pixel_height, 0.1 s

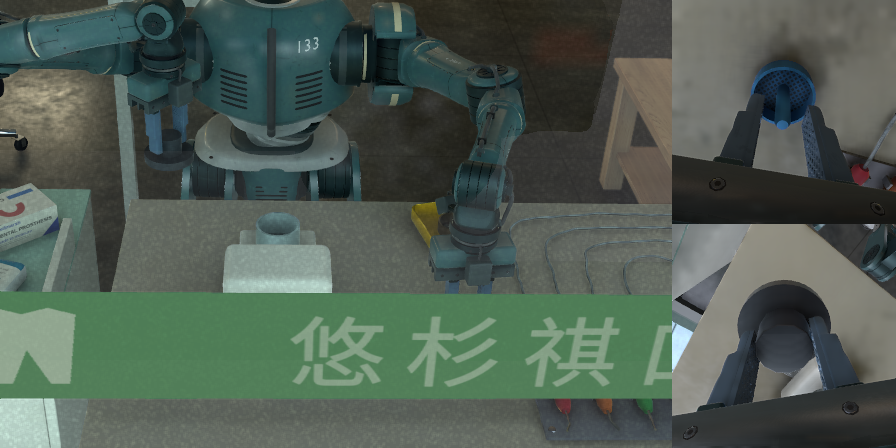R -230 870 1527, 0 100 1, 64 -1 77, 40. L 221 980 1251, 1 100 -3, 99 0 15, 32. Base. Camera 1032, 2 56 83, 100 -4 0

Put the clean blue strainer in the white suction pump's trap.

R167138162500500500490 L465312053500500500468 B500500500
